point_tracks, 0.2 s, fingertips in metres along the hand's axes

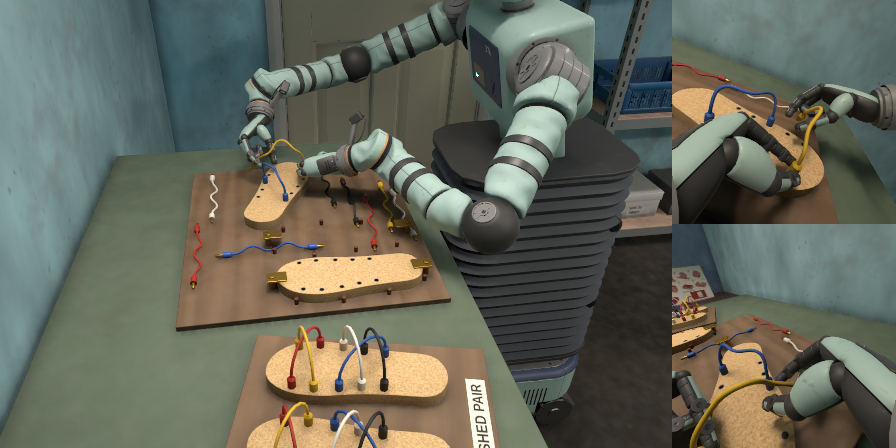R -150 -135 1221, 50 85 -17, -78 35 -51, 8, tips 12 24 105, 13 54 105, 5 35 60. L -70 -129 1229, -40 -8 91, 86 -38 34, 1, tips 8 -28 104, 14 -46 106, 6 -38 55. Base. Camera 632, 0 -83 -56
0: (239.7, 114.9, 1.241)
1: (271.0, 158.6, 1.228)
2: (260.1, 162.4, 1.214)
3 thumb: (0.012, 0.024, 0.105)
4 index: (0.013, 0.054, 0.105)
5 middle: (0.005, 0.035, 0.060)
10: (323.5, 163.0, 1.120)
11: (307.0, 162.0, 1.233)
12: (298.3, 165.4, 1.226)
13 thumb: (0.008, -0.028, 0.104)
14 index: (0.014, -0.046, 0.106)
15 middle: (0.006, -0.038, 0.055)
base: (0.000, 0.000, 0.000)

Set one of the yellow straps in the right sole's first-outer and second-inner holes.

0: (239.7, 115.1, 1.241)
1: (272.9, 158.1, 1.231)
2: (258.2, 163.3, 1.212)
3 thumb: (0.012, 0.018, 0.104)
4 index: (0.013, 0.060, 0.105)
5 middle: (0.005, 0.036, 0.062)
10: (323.8, 161.0, 1.122)
11: (306.8, 163.4, 1.236)
12: (298.7, 166.2, 1.228)
13 thumb: (0.010, -0.036, 0.102)
14 index: (0.015, -0.037, 0.103)
